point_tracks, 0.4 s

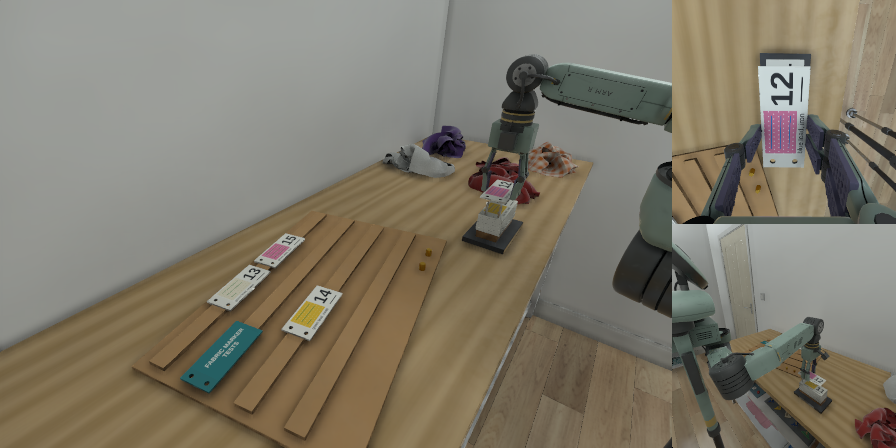R 384 -87 842, 0 88 48, 79 29 -54, 55. Base. Camera 479, 0 -87 -49
0: (511.9, 134.6, 0.784)
1: (483.6, 182.0, 0.862)
2: (516.9, 189.7, 0.822)
base: (0.000, 0.000, 0.000)

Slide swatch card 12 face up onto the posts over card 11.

0: (514.9, 134.5, 0.801)
1: (488.7, 181.2, 0.878)
2: (517.8, 187.8, 0.842)
